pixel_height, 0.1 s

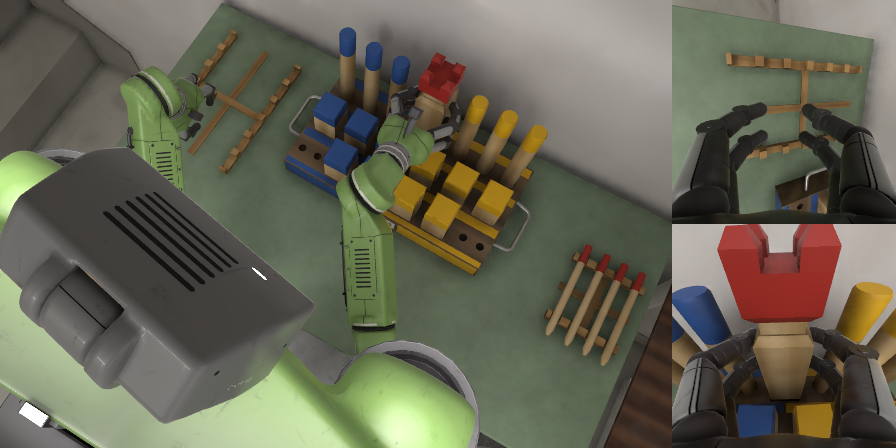R 157 1001 547, 49 36 79, 85 -1 -53, 50, tips 18 -33 146, 18 33 146, -18 33 146, -18 -33 146. L -296 1097 598, 3 91 41, 51 -37 78, 38, tips 18 27 147, 18 -27 147, -18 -27 147, -18 27 146. Base. Camera 1199, -1 95 31, 100 2 0

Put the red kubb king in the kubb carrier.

R430107193500500500486t500521494i500468488m500467488r500533488 L193108102500500500499t500500500i500500500m500500500 B500500500
